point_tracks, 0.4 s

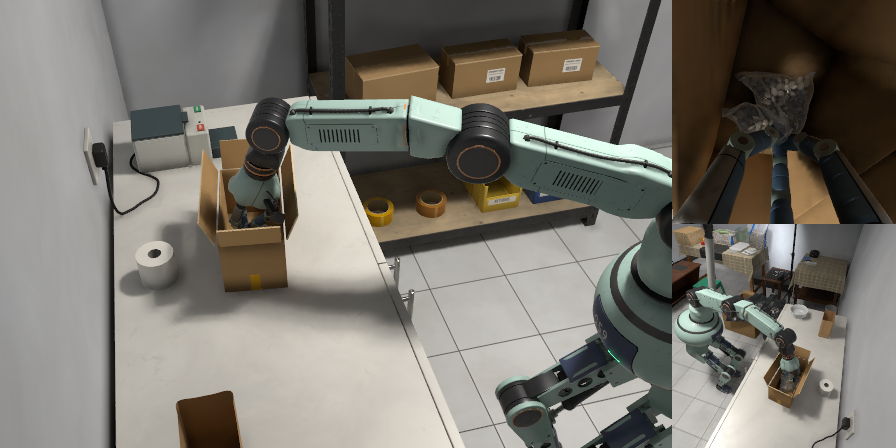R -176 5 1381, -26 68 69, -97 -18 -19, 5, tips 0 -7 148, -6 9 143, -13 2 149. Camera 973, -1 -76 -66
0: (255.4, 180.8, 1.298)
1: (250.2, 226.7, 1.383)
2: (237.6, 224.5, 1.378)
3: (0.000, -0.007, 0.148)
4: (-0.006, 0.009, 0.143)
5: (-0.013, 0.002, 0.149)

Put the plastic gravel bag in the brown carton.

0: (255.3, 181.6, 1.300)
1: (252.3, 227.8, 1.385)
2: (235.4, 224.8, 1.379)
3: (0.000, 0.013, 0.136)
4: (-0.013, -0.008, 0.134)
5: (0.014, -0.008, 0.132)
